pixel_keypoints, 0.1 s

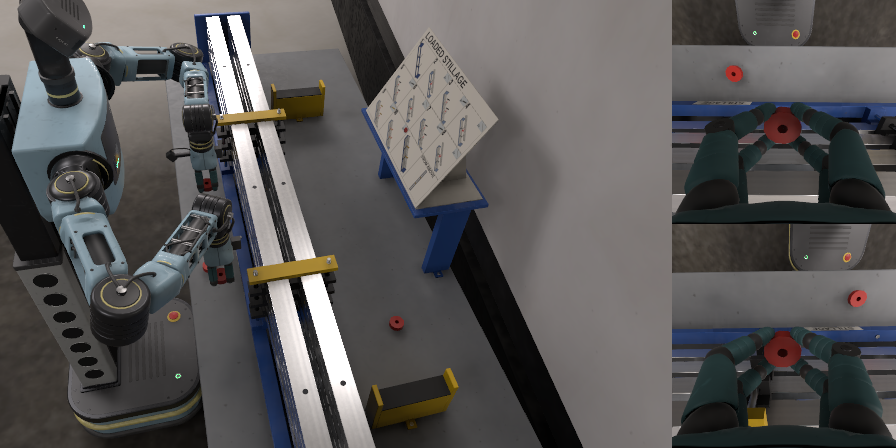R -274 121 1297, -7 67 74, -26 -73 63, 15, tips 19 -17 130, 19 14 130, -19 14 130, -19 -16 130. L -353 -110 1490, -7 67 74, -27 -73 64, 13, tips 19 14 130, 19 -16 130, -19 -15 130, -19 11 129. Base. Camera 1265, 8 -67 -74

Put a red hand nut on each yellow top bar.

R385499461390556467388546460t499511496i500482492m500483493r500518493 L379356502384405499384412505t499488495i500516493m500517493r500486493 B500500500
